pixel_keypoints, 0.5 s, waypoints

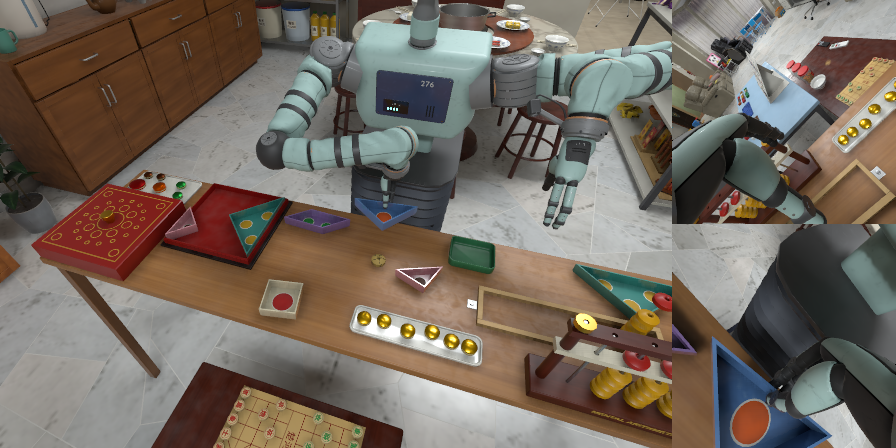R 132 -54 966, -9 91 41, 25 -38 89, 0, tips 13 31 104, 18 43 105, 3 45 105. L 375 -37 643, 1 71 70, 31 -67 68, 81, tips 13 10 103, 18 -89 104, 3 -90 105. Base. Camera 727, -1 -72 -70

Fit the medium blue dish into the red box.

R517391498503454513506453503t501509497i499494498m500498499 L740379500707442500712495500 B500500500
